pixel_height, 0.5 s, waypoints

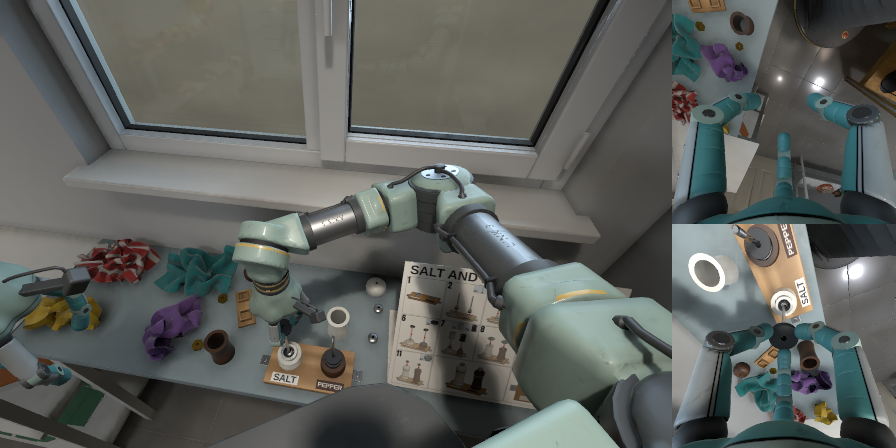R -107 574 296, -1 100 -1, -87 -1 -50, 29, tips 0 -23 146, 19 12 146, -19 11 146. L -347 370 157, 0 100 1, 70 0 -71, 60, tips 0 38 147, 33 -19 147, -33 -19 146. Base. Head -21 44. Camera 750, 0 70 72, 100 0 0

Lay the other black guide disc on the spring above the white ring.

R284333135500500500485t500507497i492495497m509495496 L049350380500500500501t500500500i500500500m500500501 B500500500
